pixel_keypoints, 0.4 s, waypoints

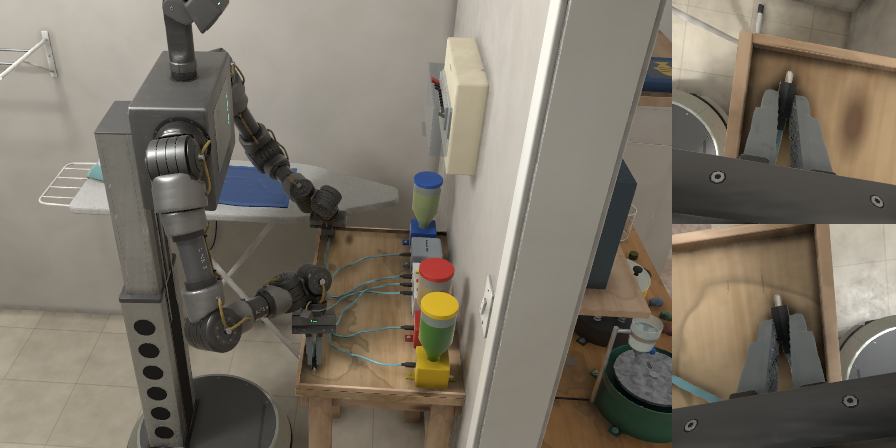R -56 345 1768, 0 99 11, -100 1 -4, 11. L -20 31 2231, 4 47 88, 99 8 -9, 11. Base. Camera 1298, 2 -83 -56

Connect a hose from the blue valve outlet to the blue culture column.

R494591504507656509500659505 L504470492516501488510498491 B500500500
